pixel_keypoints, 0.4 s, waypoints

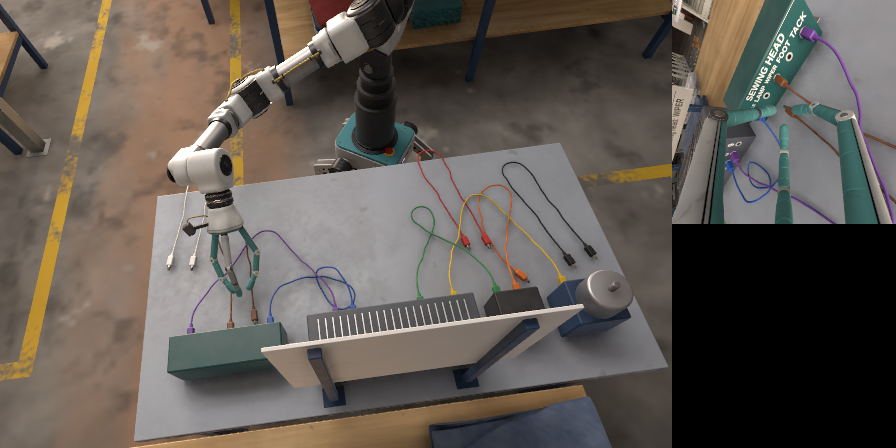R -226 153 1023, 16 96 24, -8 -23 97, 28, tips 0 -20 199, 18 10 200, -18 11 200. Base. Camera 1039, -6 -49 -87

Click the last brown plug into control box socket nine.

R399527512410602515412590514t500500500i500500500m499500499 B500500500
